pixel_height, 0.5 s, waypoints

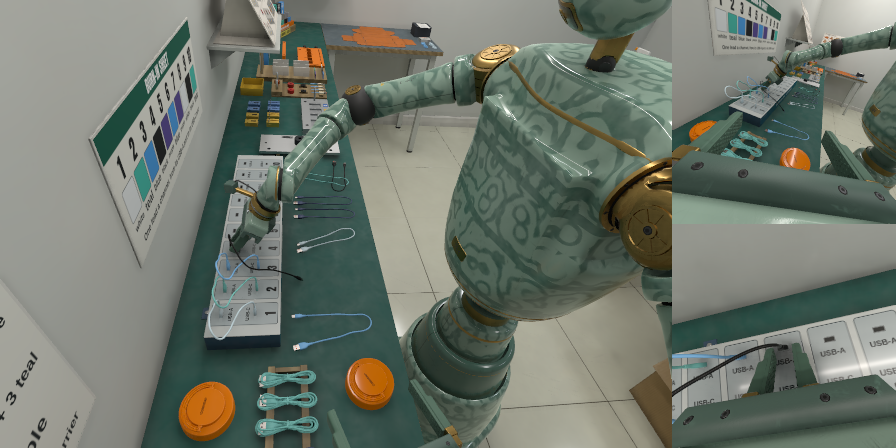R -189 650 637, -53 84 -7, -10 2 99, 23. L 96 490 199, -36 21 91, 93 1 37, 110. Base. Camera 717, 6 66 75, 100 -9 0

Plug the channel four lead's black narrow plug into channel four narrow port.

R255222145504497495500 L376405227
